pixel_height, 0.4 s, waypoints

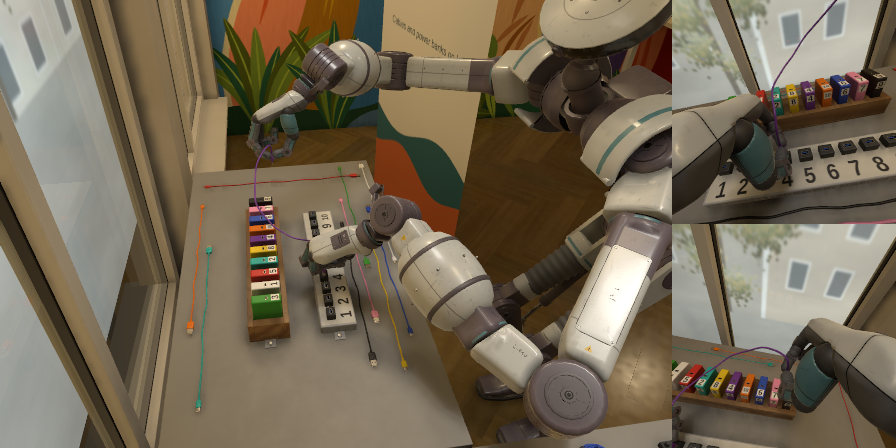R -155 642 1079, -6 93 -37, -100 -6 1, 0, tips 22 47 134, 28 67 137, 9 55 79. L -29 824 890, -17 93 32, 95 6 31, 0, tips 24 -46 133, 28 -68 136, 9 -56 78. Base. Camera 880, 0 61 79, 100 0 0

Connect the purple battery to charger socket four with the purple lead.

R270158238500500500501t506524484i505477483m500500500 L322268051500500500501t504477487i505522484m500500500 B500500500
